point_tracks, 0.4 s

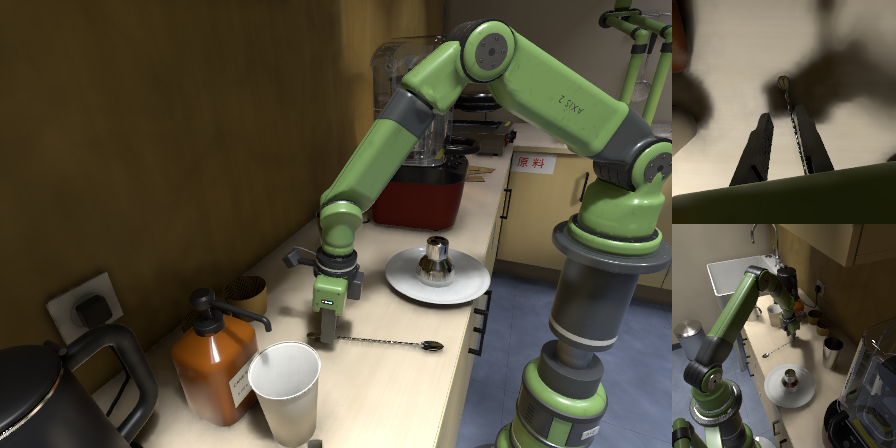R -11 191 624, -8 89 45, 18 -43 88, 30. Camera 462, -6 -90 -43
0: (333.9, 275.7, 0.570)
1: (325.7, 342.5, 0.602)
2: (331.5, 322.5, 0.646)

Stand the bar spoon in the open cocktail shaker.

0: (334.8, 285.0, 0.585)
1: (326.7, 349.5, 0.618)
2: (332.2, 329.4, 0.662)
